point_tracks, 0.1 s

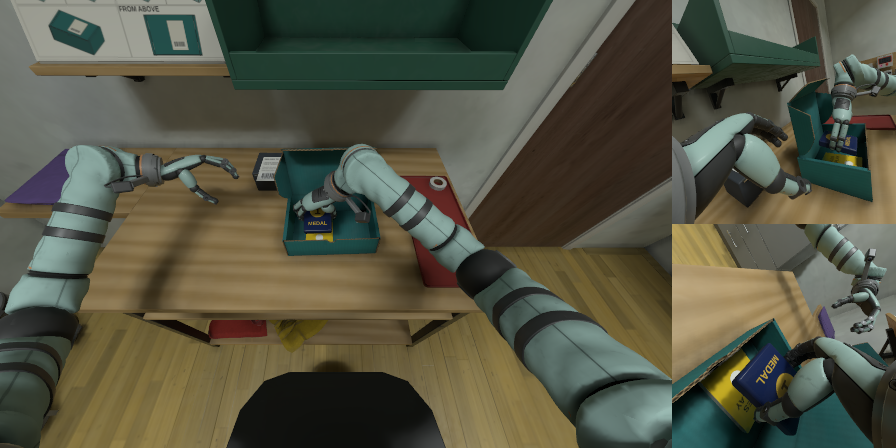R -48 -20 570, -1 38 93, -100 4 -2, 65, tips 13 0 105, 17 77 105, 3 77 106. L -254 -83 507, 66 55 50, -57 81 -14, 59, tips 13 -4 105, 18 -75 105, 3 -75 105. Base. Head 0 43. Camera 1314, 0 -60 -80
0: (312.1, 191.1, 0.459)
1: (332.8, 214.4, 0.571)
2: (299.6, 215.6, 0.569)
3: (0.013, 0.000, 0.105)
4: (0.017, 0.077, 0.105)
5: (0.003, 0.077, 0.106)
10: (167.5, 147.9, 0.446)
11: (211.4, 200.0, 0.501)
12: (233.6, 172.7, 0.512)
13: (0.013, -0.004, 0.105)
14: (0.018, -0.075, 0.105)
15: (0.003, -0.075, 0.105)
base: (0.000, 0.000, 0.000)
head: (0.000, 0.747)

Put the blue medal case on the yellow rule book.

0: (313.1, 196.0, 0.499)
1: (329.6, 223.0, 0.603)
2: (303.6, 223.9, 0.601)
3: (0.014, 0.022, 0.104)
4: (0.017, 0.063, 0.105)
5: (0.003, 0.069, 0.105)
10: (167.8, 147.7, 0.446)
11: (211.7, 199.9, 0.501)
12: (233.9, 172.6, 0.512)
14: (0.017, -0.076, 0.105)
15: (0.003, -0.076, 0.105)
